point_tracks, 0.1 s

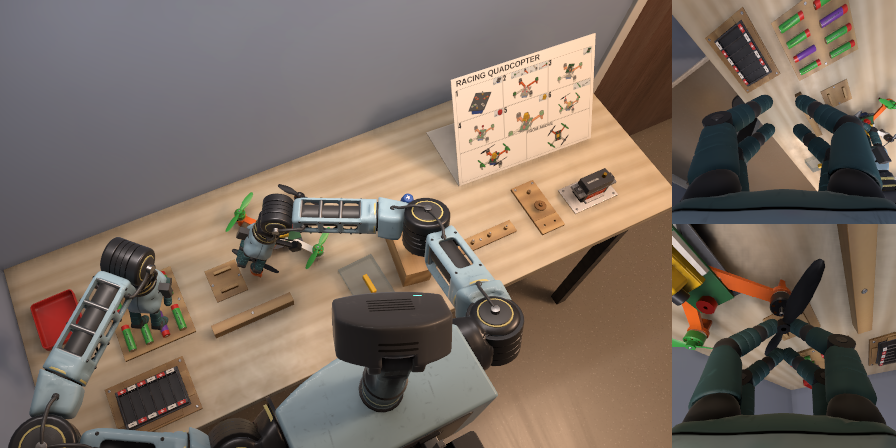R -206 81 1526, -38 45 80, -7 85 -52, 7, tips 19 -12 131, 19 12 131, -19 5 131, -19 -6 130. L -350 166 1272, -3 48 88, 7 -88 48, 22, tips 19 19 131, 19 -19 131, -19 -18 131, -19 19 131. Base. Camera 1477, 3 -48 -88
0: (262.0, 235.0, 1.430)
1: (247.8, 252.4, 1.533)
2: (246.1, 262.7, 1.519)
3: (0.019, -0.012, 0.131)
4: (0.019, 0.012, 0.131)
5: (-0.019, 0.005, 0.131)
6: (-0.019, -0.006, 0.130)
10: (141.1, 284.3, 1.167)
11: (157.4, 298.3, 1.283)
12: (152.9, 318.8, 1.262)
13: (0.019, 0.019, 0.131)
14: (0.019, -0.019, 0.131)
15: (-0.019, -0.018, 0.131)
16: (-0.019, 0.019, 0.131)
base: (0.000, 0.000, 0.000)

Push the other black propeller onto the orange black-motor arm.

0: (262.6, 236.4, 1.439)
1: (247.8, 255.0, 1.540)
2: (246.7, 262.5, 1.530)
3: (0.019, -0.002, 0.126)
4: (0.019, -0.006, 0.123)
5: (-0.019, -0.010, 0.123)
6: (-0.019, 0.008, 0.124)
10: (141.3, 284.1, 1.167)
11: (157.4, 298.3, 1.283)
12: (153.0, 318.7, 1.262)
